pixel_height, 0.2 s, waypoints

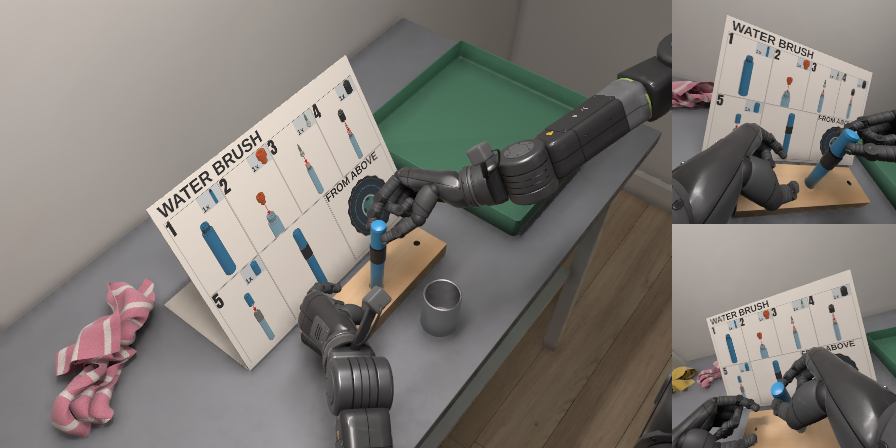R 47 841 700, -66 57 -48, -58 1 81, 8, tips 15 30 124, 15 62 125, 7 46 63, -10 43 56, -22 42 51. L 1 907 627, 40 58 71, 87 1 -49, 22, tips 15 -21 124, 15 -73 125, 6 -44 74, -10 -40 66, -22 -39 60. Camera 1008, -2 76 65, 100 2 0

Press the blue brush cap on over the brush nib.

R380228167501500500492t502520493i503481493m500500500r500500500l500500500 L349295100500500500499t500501500i501500500m500500500r500500500l500500500
